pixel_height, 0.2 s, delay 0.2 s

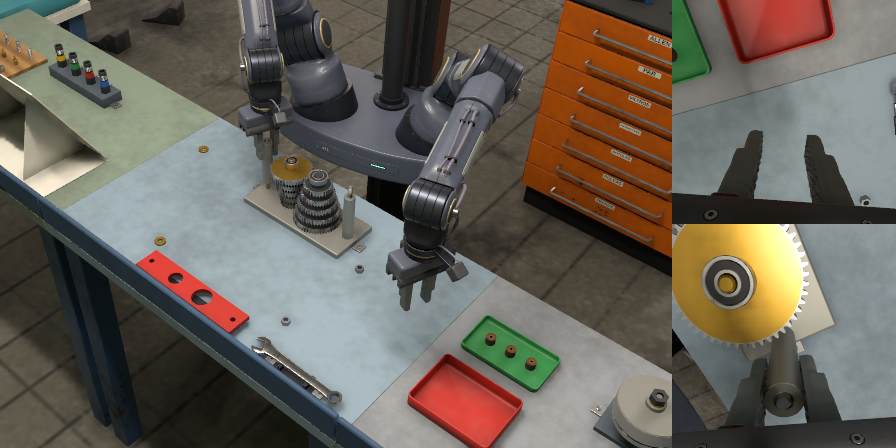R -118 1122 1451, 0 100 0, -87 0 -49, 24. L 176 1075 975, 0 100 0, -88 0 -48, 33. Base. Camera 1246, 2 68 74, 100 -3 0

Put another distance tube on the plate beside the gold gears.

R266159100500500500476 L415297171 B500500500
